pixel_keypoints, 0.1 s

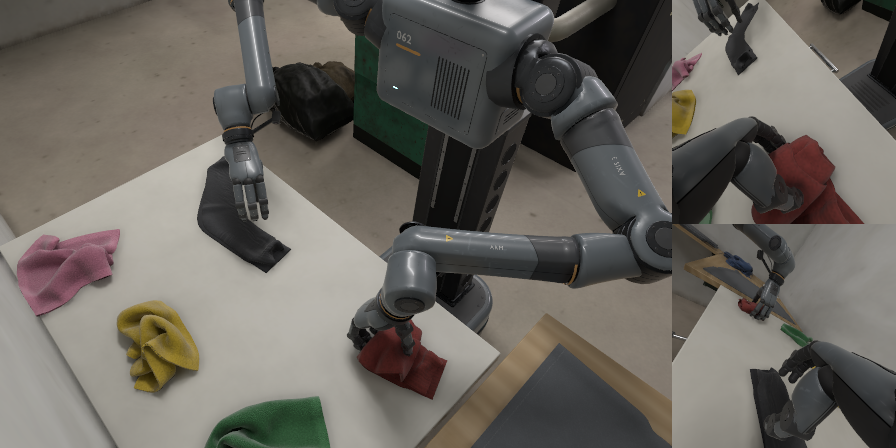R -169 -42 1052, 7 83 56, 21 54 -82, 57, tips 17 10 124, 27 83 125, 6 84 125, -16 84 121. L 100 215 882, 30 80 52, 74 15 -66, 56, tips 17 -13 124, 27 -84 125, 6 -87 125, -16 -85 121. Base. Camera 953, 0 -67 -74

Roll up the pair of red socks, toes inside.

R413395499421458497423482502t500500500i500500500m500500500r500501500 L535606504570685504540669499t500494499i500506499m500506499r501506500 B500500500
